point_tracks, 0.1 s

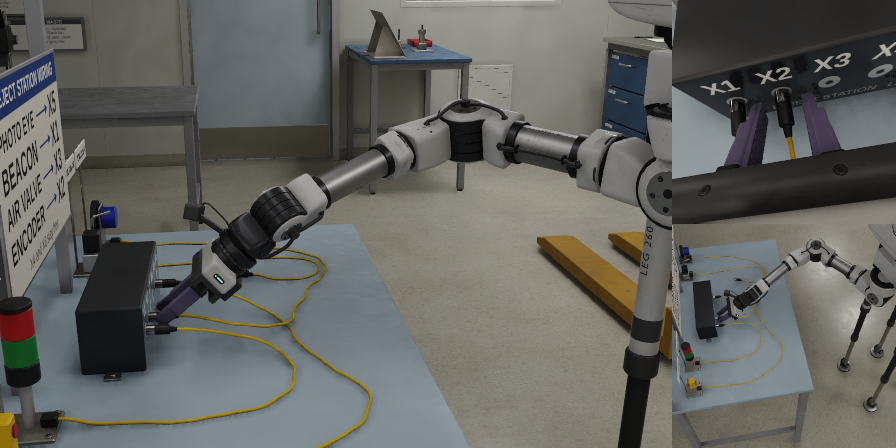R -254 130 1213, -76 65 9, -14 -30 94, 34. Base. Camera 549, 0 -95 -30
0: (224.6, 258.4, 1.202)
1: (163.5, 317.4, 1.188)
2: (165.5, 303.1, 1.238)
base: (0.000, 0.000, 0.000)

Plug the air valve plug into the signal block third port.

0: (226.0, 257.0, 1.202)
1: (164.9, 315.9, 1.188)
2: (166.9, 301.7, 1.238)
